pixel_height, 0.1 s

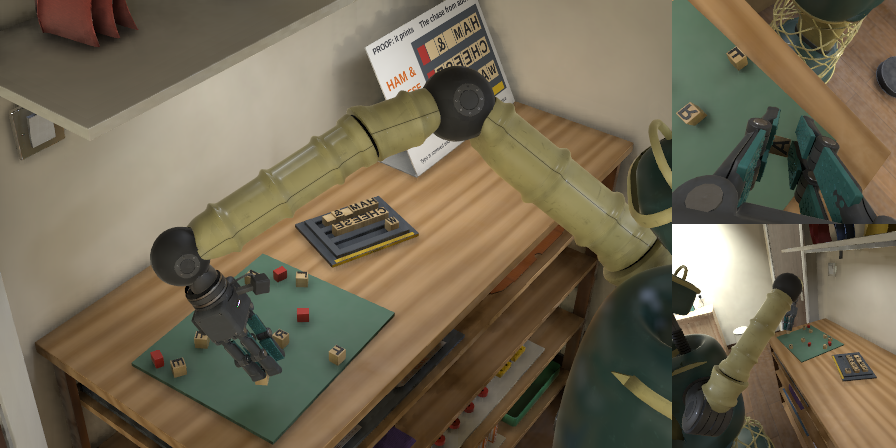R -109 1064 1065, 50 87 -5, -10 0 -99, 21. Base. Camera 1150, 0 60 80, 100 0 0

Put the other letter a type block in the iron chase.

R280335093500492500492 B500500500
